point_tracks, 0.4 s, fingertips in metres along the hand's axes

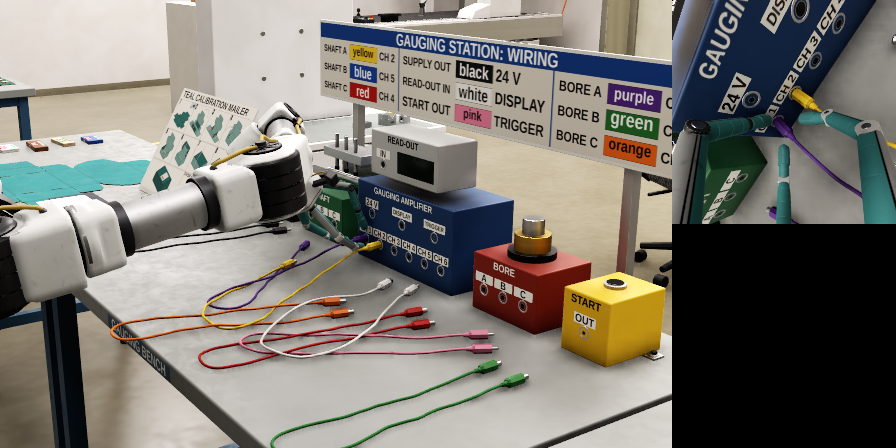R 39 24 1856, 63 51 58, -54 83 -14, 40, tips 0 -24 199, 24 14 199, -25 14 199. Base. Camera 1447, -1 -96 -28
0: (315.2, 202.7, 1.786)
1: (363.5, 222.3, 1.860)
2: (346.8, 248.2, 1.852)
3 thumb: (0.000, -0.024, 0.199)
4 index: (0.024, 0.014, 0.199)
5 middle: (-0.025, 0.014, 0.199)
base: (0.000, 0.000, 0.000)

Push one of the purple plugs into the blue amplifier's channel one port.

0: (305.1, 186.8, 1.756)
1: (352.3, 206.8, 1.838)
2: (333.1, 236.7, 1.823)
3 thumb: (0.000, -0.038, 0.202)
5 middle: (-0.024, 0.014, 0.199)
